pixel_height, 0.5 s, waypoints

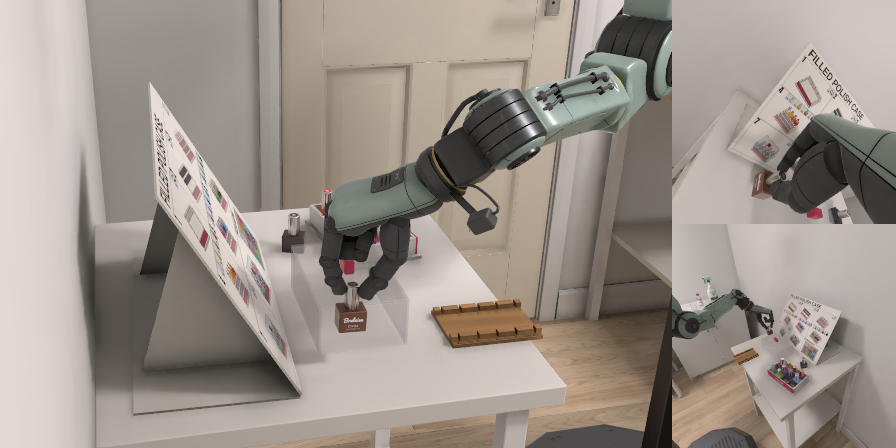R 30 521 961, -14 97 19, -98 -16 8, 3, tips 19 39 148, 21 71 150, 8 52 81, -13 49 72. Base. Camera 632, 1 42 91, 100 -2 0

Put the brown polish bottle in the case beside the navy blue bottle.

R359228159505472499497t501508498i502492497m500501496r500501496 B500500500
